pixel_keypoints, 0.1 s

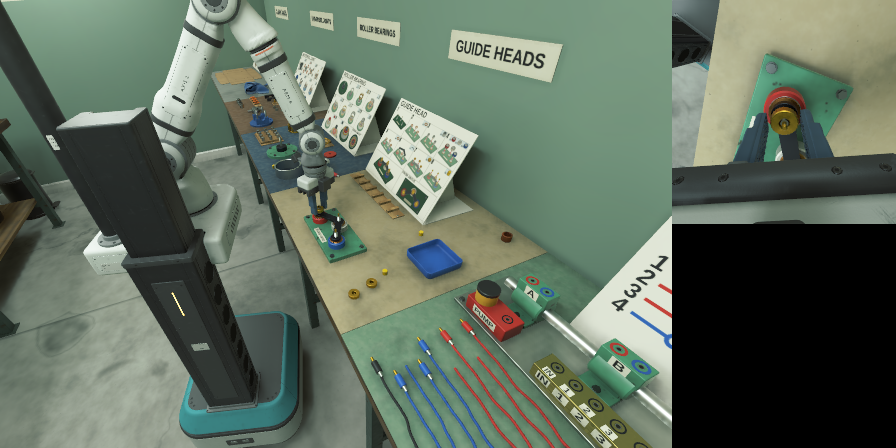R -53 -52 1035, 6 80 59, 67 -47 57, 33. Base. Camera 637, -6 -80 -59

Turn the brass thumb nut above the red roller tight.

R479423500479481495485467505
